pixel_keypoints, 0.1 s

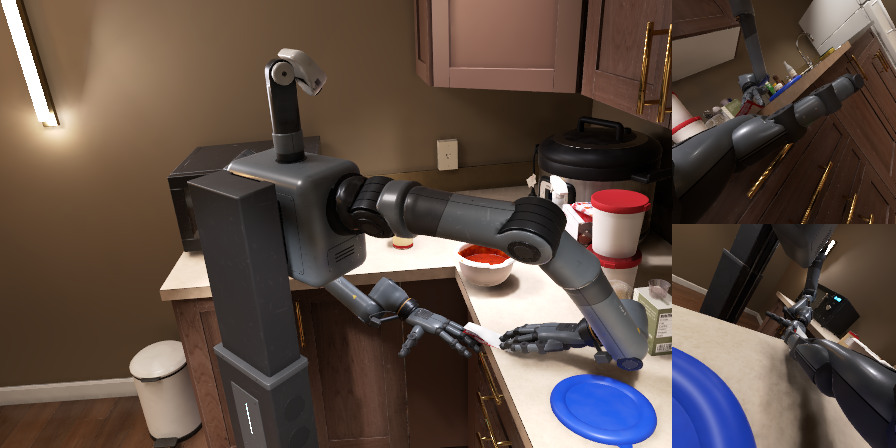R 451 316 1184, -15 85 51, -76 -42 49, 17, tips 58 103 74, 32 131 109, 6 142 111, -21 133 107. L 274 336 1336, 43 90 4, -64 27 72, 94, tips 125 -25 44, 32 -130 110, 6 -141 112, -20 -131 109. Camera 1675, -10 -92 -38

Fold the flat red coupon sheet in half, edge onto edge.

R712652502700718502688708499t500500500i500500501m500498502r500497502 L587634500591701498625695502t500500500i500500500m500500500r500500500
